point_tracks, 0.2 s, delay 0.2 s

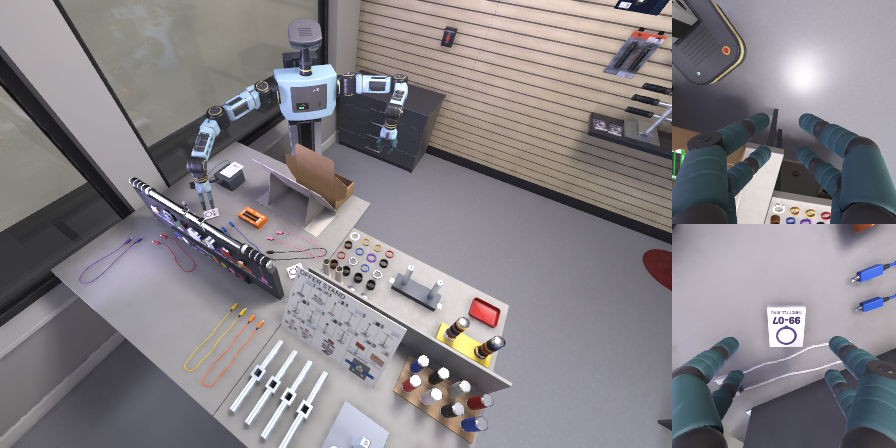R -645 -118 1396, -15 66 74, 44 72 -54, 83, tips 19 -50 131, 19 50 132, -19 50 132, -19 -49 132. L 266 -401 1505, -3 62 79, 94 28 -18, 26, tips 18 21 130, 19 -21 131, -19 -21 131, -19 21 131. Base. Camera 1930, 3 -62 -79
0: (200.8, 180.9, 1.308)
1: (203.8, 192.5, 1.424)
2: (207.6, 206.4, 1.368)
3: (0.019, -0.050, 0.131)
4: (0.019, 0.050, 0.132)
5: (-0.019, 0.050, 0.132)
6: (-0.019, -0.049, 0.132)
10: (388.5, 128.6, 1.410)
11: (388.7, 149.3, 1.500)
12: (380.3, 147.3, 1.509)
13: (0.018, 0.021, 0.130)
14: (0.019, -0.021, 0.131)
15: (-0.019, -0.021, 0.131)
16: (-0.019, 0.021, 0.131)
base: (0.000, 0.000, 0.000)

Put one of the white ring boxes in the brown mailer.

0: (205.5, 194.0, 1.368)
1: (208.3, 205.4, 1.479)
2: (211.5, 216.4, 1.434)
3: (0.019, -0.043, 0.131)
4: (0.019, 0.041, 0.132)
5: (-0.019, 0.040, 0.132)
6: (-0.019, -0.040, 0.132)
10: (388.5, 128.8, 1.410)
11: (388.6, 149.4, 1.500)
12: (380.3, 147.5, 1.508)
14: (0.019, -0.022, 0.131)
16: (-0.019, 0.022, 0.131)
